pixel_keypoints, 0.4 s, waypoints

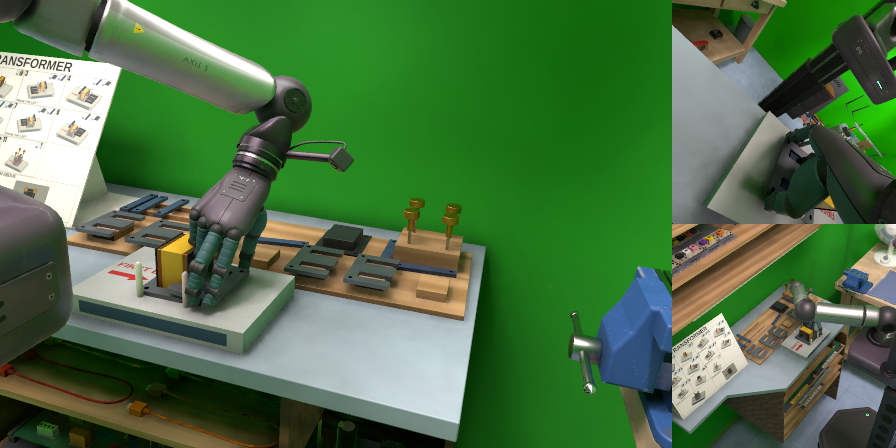R -136 69 702, -21 89 39, -31 32 -89, 91, tips 14 5 125, 21 111 122, 3 110 125, -10 40 66, -21 39 59. Base. Camera 361, 6 -94 -34

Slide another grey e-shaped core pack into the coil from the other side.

R407451500412556497372606503t498493500i501507497m500510498r500500500l500500500 B500500500
